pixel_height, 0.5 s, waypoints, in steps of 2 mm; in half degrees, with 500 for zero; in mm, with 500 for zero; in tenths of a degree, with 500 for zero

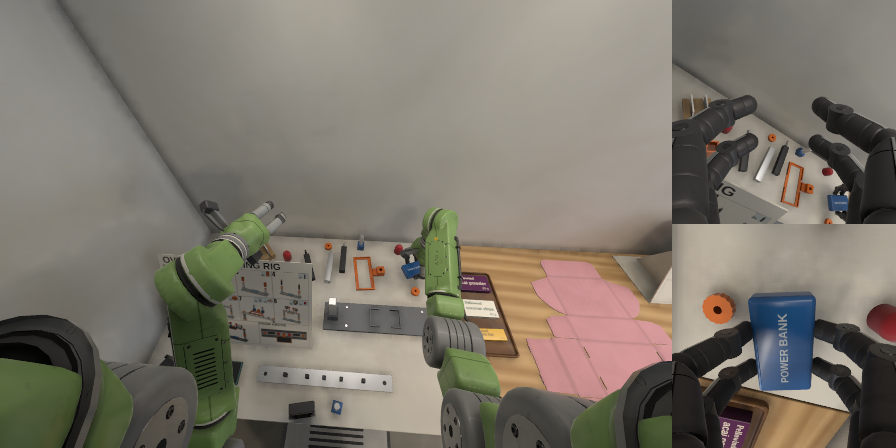R 286 757 420, 0 100 0, -28 0 96, 43, tips 18 -30 146, 18 30 146, -18 30 146, -18 -30 146. L -169 417 358, 5 50 86, 83 -51 24, 44, tips 19 30 146, 18 -30 147, -18 -31 146, -18 31 146. Base. Camera 1612, 0 77 64, 100 0 0

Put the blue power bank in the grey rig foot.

R394299435499531500485t500525491i500464485m500464485r500536485 L261218598500500500501t500500500i500500500m500500500r500500500 B500500500
